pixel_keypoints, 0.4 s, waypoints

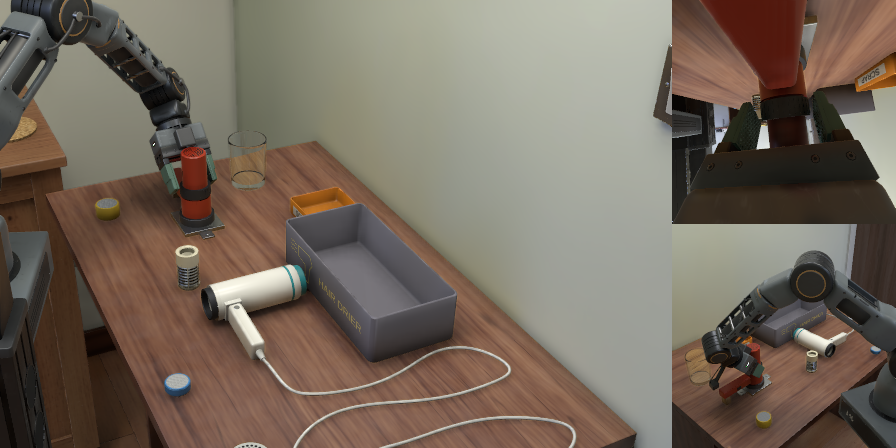R -274 -81 1747, 33 94 -11, 85 -25 46, 66. Base. Camera 919, 3 -86 -51

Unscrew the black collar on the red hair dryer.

R376346505341430518383440484 B500500500
